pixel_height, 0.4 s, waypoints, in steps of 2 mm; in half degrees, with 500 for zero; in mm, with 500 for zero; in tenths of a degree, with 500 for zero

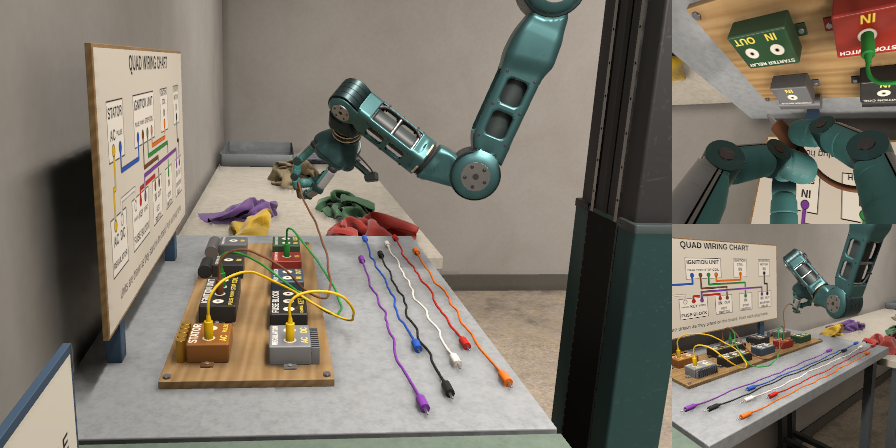R -60 258 1350, -57 77 29, -62 -18 -76, 11, tips 0 15 130, 11 7 152, -11 7 152. Base. Camera 1310, 1 24 97, 100 -3 0

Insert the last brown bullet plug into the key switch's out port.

R292189529452495519489t500500501i484491490m517491489 B500500500
